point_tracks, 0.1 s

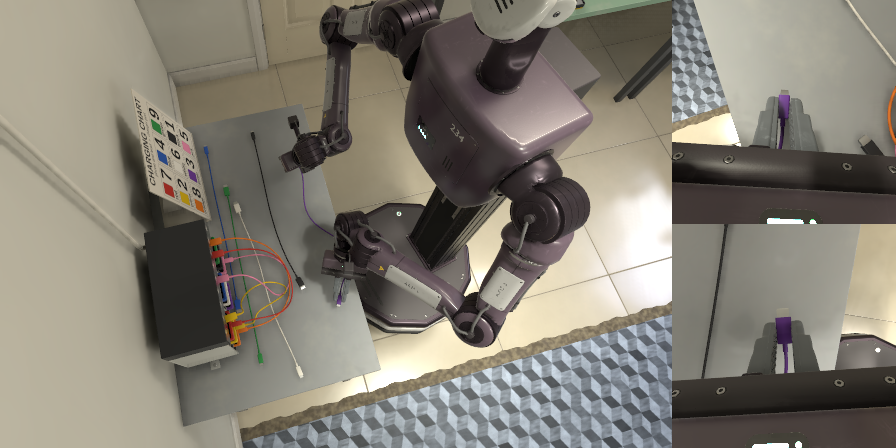R -115 -186 1341, -25 -5 97, 87 -44 21, 14. L 10 186 1220, -13 88 47, -99 -16 2, 10. Base. Camera 1255, 4 -37 -93
0: (302.5, 154.0, 1.225)
1: (289.2, 160.2, 1.337)
2: (299.9, 155.2, 1.344)
10: (345.4, 255.9, 1.164)
11: (333.2, 294.0, 1.220)
12: (344.7, 295.9, 1.220)
base: (0.000, 0.000, 0.000)

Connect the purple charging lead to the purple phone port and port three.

0: (302.5, 153.9, 1.214)
1: (290.2, 160.0, 1.327)
2: (296.2, 156.6, 1.332)
10: (347.6, 252.9, 1.167)
11: (332.9, 290.0, 1.224)
12: (340.3, 292.4, 1.222)
